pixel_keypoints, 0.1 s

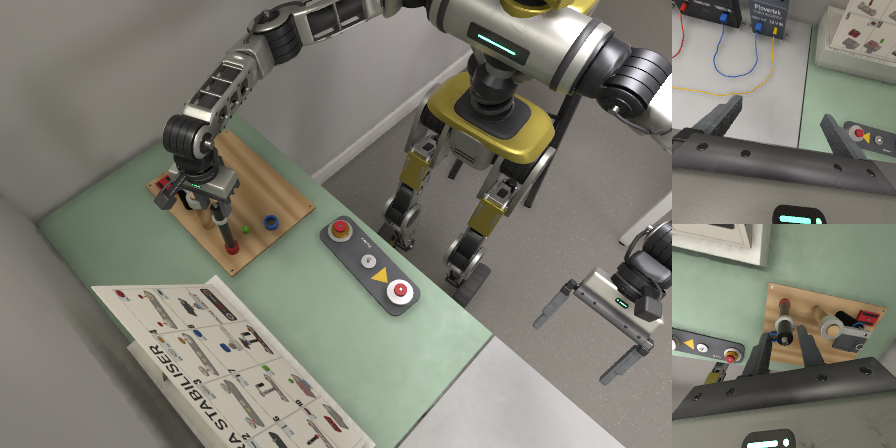R -234 -35 947, 0 49 87, -93 -31 17, 36. L 371 195 762, -49 78 39, -70 -62 36, 110. Base. Camera 1004, 1 -49 -87

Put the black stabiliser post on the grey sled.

R367425514 L790601500 B500500500
